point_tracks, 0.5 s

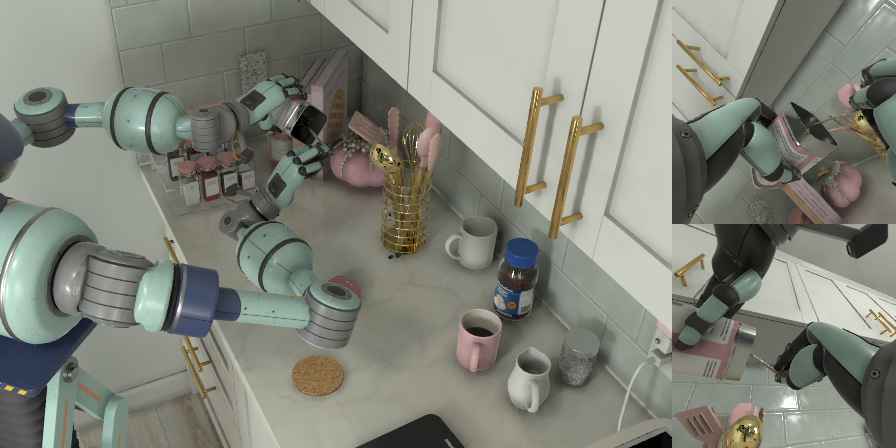R -22 -138 1593, 80 -41 43, 17 -53 -83, 0, tips 15 40 124, 24 51 126, 6 53 126, -10 44 55. L -95 -222 1648, 37 13 92, -57 82 11, 68, tips 15 -8 124, 21 -91 125, 3 -91 125, -13 -91 121. Camera 1197, 0 -79 -61
0: (272.1, 175.7, 1.541)
1: (322.9, 154.7, 1.601)
2: (324.6, 148.6, 1.584)
3: (0.015, 0.040, 0.124)
4: (0.024, 0.051, 0.126)
5: (0.006, 0.053, 0.126)
6: (-0.010, 0.044, 0.055)
10: (260.7, 96.2, 1.538)
11: (275.3, 130.6, 1.653)
12: (299.9, 94.3, 1.643)
13: (0.015, -0.008, 0.124)
14: (0.021, -0.091, 0.125)
15: (0.003, -0.091, 0.125)
16: (-0.013, -0.091, 0.121)

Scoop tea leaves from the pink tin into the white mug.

0: (275.2, 168.7, 1.519)
1: (326.5, 150.5, 1.583)
2: (327.4, 142.7, 1.568)
3: (0.019, 0.058, 0.117)
4: (0.021, 0.042, 0.122)
5: (0.005, 0.044, 0.121)
10: (260.6, 96.4, 1.538)
11: (277.3, 127.7, 1.652)
12: (297.7, 97.6, 1.644)
13: (0.017, -0.041, 0.119)
14: (0.020, -0.074, 0.125)
15: (0.004, -0.082, 0.125)
16: (-0.012, -0.087, 0.121)
